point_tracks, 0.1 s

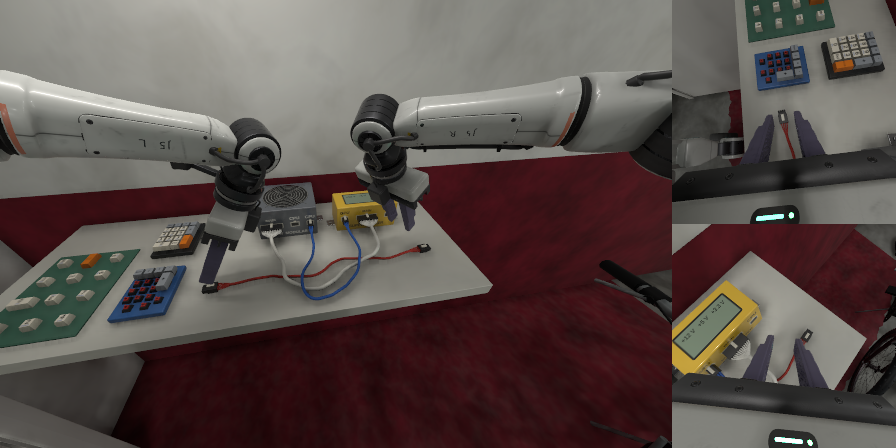R 150 -10 519, 36 50 79, 66 45 -60, 36. L -241 85 432, -49 75 46, -17 -59 79, 36. Base. Head -6 37. Camera 386, 0 -80 -60
0: (391.3, 186.0, 0.425)
1: (390.0, 213.4, 0.536)
2: (410.3, 224.2, 0.503)
10: (226.7, 220.1, 0.377)
11: (214.0, 256.6, 0.454)
12: (206.0, 278.4, 0.410)
base: (0.000, 0.000, 0.000)
head: (-0.097, 0.645)

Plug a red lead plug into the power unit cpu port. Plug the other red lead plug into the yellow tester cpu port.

0: (396.8, 186.7, 0.428)
1: (398.8, 214.9, 0.535)
2: (417.3, 227.1, 0.497)
10: (225.1, 221.1, 0.379)
11: (211.1, 258.8, 0.452)
12: (205.2, 280.6, 0.408)
head: (-0.098, 0.644)
